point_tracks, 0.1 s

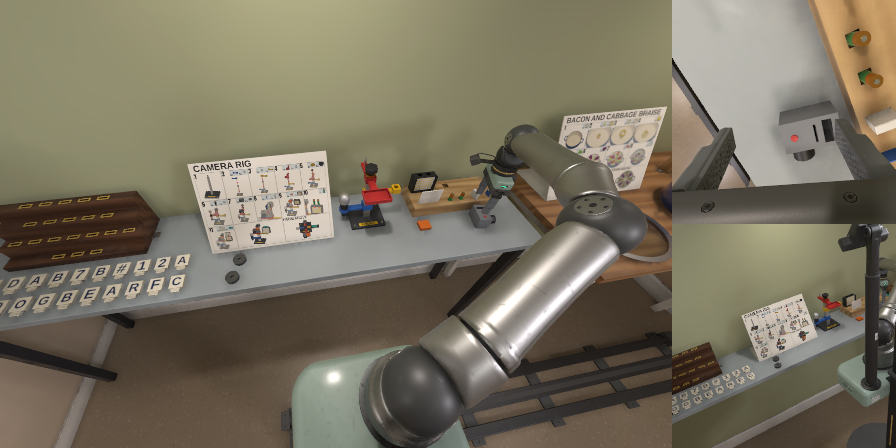R 494 -79 835, -2 65 76, 18 -74 65, 85. Base. Camera 720, 0 -64 -76
0: (500.7, 170.2, 0.745)
1: (485.5, 210.5, 0.801)
2: (479.1, 189.1, 0.869)
base: (0.000, 0.000, 0.000)

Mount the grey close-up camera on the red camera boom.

0: (504.6, 174.2, 0.776)
1: (491.5, 212.7, 0.833)
2: (481.9, 191.4, 0.901)
